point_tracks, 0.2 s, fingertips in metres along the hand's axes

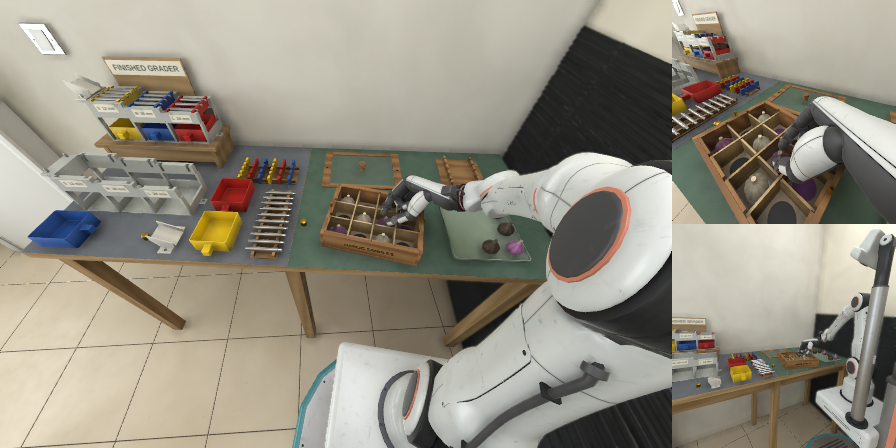R 154 -24 731, -59 57 58, -20 -79 58, 4, tips 21 49 176, 23 85 178, 9 62 101, -14 58 89, -31 57 79. Base. Camera 614, 0 -64 -77
0: (418.9, 188.5, 0.662)
1: (388.5, 218.1, 0.725)
2: (385.9, 212.0, 0.738)
3 thumb: (0.021, 0.049, 0.176)
4 index: (0.023, 0.085, 0.178)
5 middle: (0.009, 0.062, 0.101)
6 ring: (-0.014, 0.058, 0.089)
7 little: (-0.031, 0.057, 0.079)
base: (0.000, 0.000, 0.000)

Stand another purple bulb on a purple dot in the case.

0: (421.4, 182.5, 0.646)
1: (390.1, 213.4, 0.708)
2: (387.4, 207.1, 0.722)
3 thumb: (0.022, 0.049, 0.176)
4 index: (0.022, 0.085, 0.179)
5 middle: (0.009, 0.062, 0.103)
6 ring: (-0.014, 0.057, 0.091)
7 little: (-0.030, 0.056, 0.082)
